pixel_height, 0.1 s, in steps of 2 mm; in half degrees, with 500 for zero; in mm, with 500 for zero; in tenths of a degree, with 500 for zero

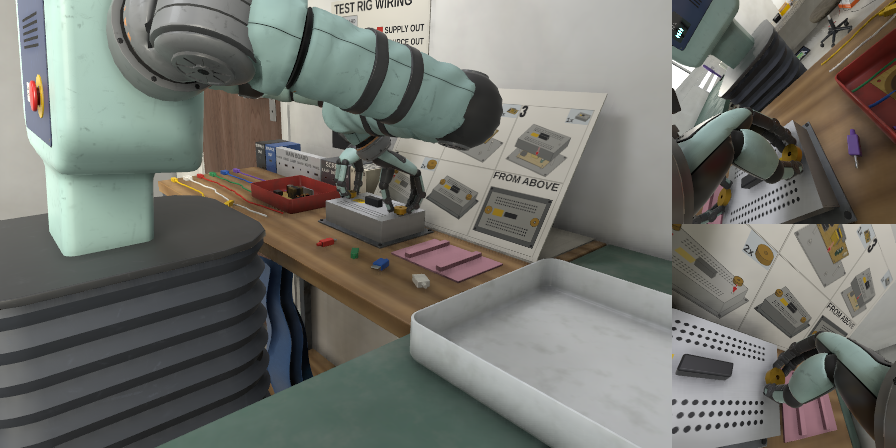R 117 262 883, 0 100 1, 100 0 6, 20, tips 15 22 104, 20 55 106, 6 55 106. L 28 263 1004, 0 100 0, 66 0 75, 20, tips 12 -22 105, 22 -54 106, 5 -55 105. Base. Camera 1144, 0 32 95, 100 1 0

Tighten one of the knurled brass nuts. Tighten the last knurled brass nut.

R399205441500479500504t500497500i500502500m500503500 L349190440500479500504t501503500i500497500m500497500 B500500500
